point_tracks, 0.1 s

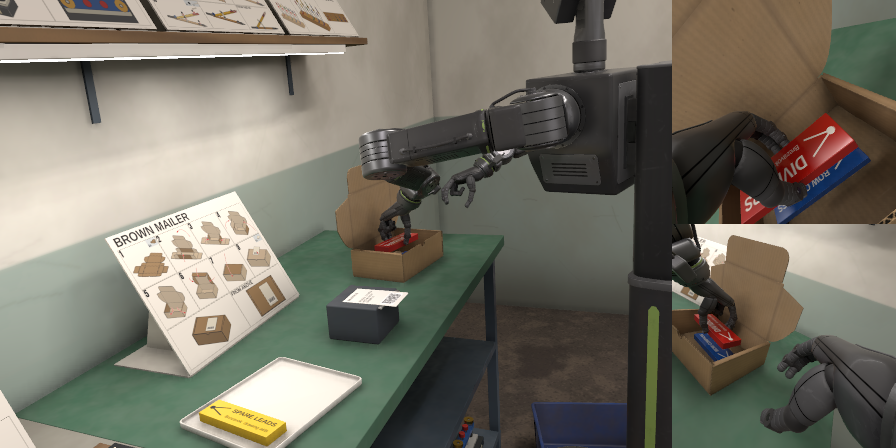R 352 -64 1758, -23 96 -13, -95 -20 23, 45, tips 12 10 104, 20 68 105, 5 69 105, -8 34 56, -18 33 50. L 164 42 1629, 9 97 24, 78 8 -62, 39, tips 12 -12 104, 20 -64 105, 5 -64 105, -8 -35 47, -18 -35 42. Base. Camera 517, -9 -97 -24
0: (464.5, 161.8, 1.774)
1: (467.5, 203.2, 1.750)
2: (444.9, 199.0, 1.765)
3: (0.012, 0.010, 0.104)
4: (0.020, 0.068, 0.105)
5: (0.005, 0.069, 0.105)
6: (-0.008, 0.034, 0.056)
7: (-0.018, 0.033, 0.050)
10: (393.0, 195.1, 1.601)
11: (405.5, 239.8, 1.611)
12: (386.9, 237.7, 1.648)
13: (0.012, -0.012, 0.104)
14: (0.020, -0.064, 0.105)
15: (0.005, -0.064, 0.105)
16: (-0.008, -0.035, 0.047)
17: (-0.018, -0.035, 0.042)
base: (0.000, 0.000, 0.000)

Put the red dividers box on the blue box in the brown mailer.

0: (464.5, 161.8, 1.774)
1: (467.5, 203.2, 1.750)
2: (445.0, 199.0, 1.765)
4: (0.019, 0.068, 0.105)
6: (-0.008, 0.034, 0.055)
7: (-0.018, 0.033, 0.049)
10: (393.8, 205.3, 1.608)
11: (403.8, 249.4, 1.623)
12: (389.9, 247.6, 1.650)
13: (0.015, -0.034, 0.100)
14: (0.019, -0.053, 0.103)
15: (0.005, -0.053, 0.102)
17: (-0.018, -0.035, 0.043)
